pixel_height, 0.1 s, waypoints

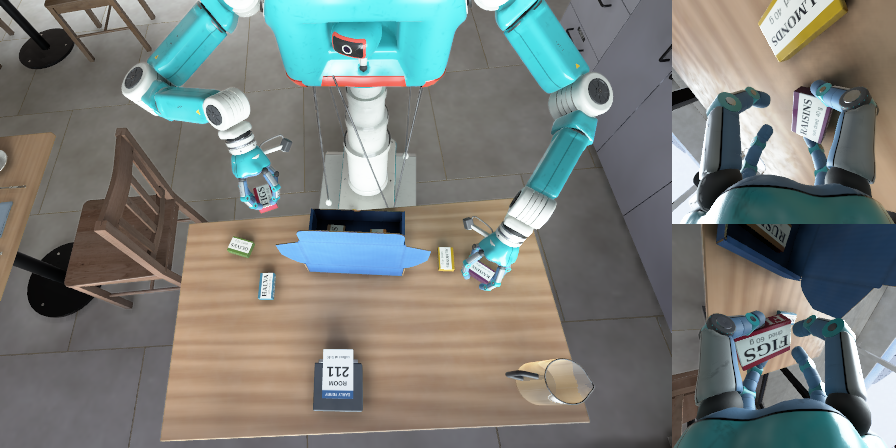R -225 731 404, 19 82 -54, -48 -40 -78, 44, tips 0 -35 123, 22 0 119, 0 22 120, -36 0 123. L 264 889 259, -36 83 -42, -16 39 91, 60, tips 0 45 123, 28 0 121, 0 -28 121, -44 0 123. Base. Camera 918, -8 90 42, 100 9 0

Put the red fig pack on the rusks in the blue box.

R264200187500500500486t500511497i500500500m500500500r515498496 L480272058500499500479t500487498i494500499m500506499r522501496 B500500500
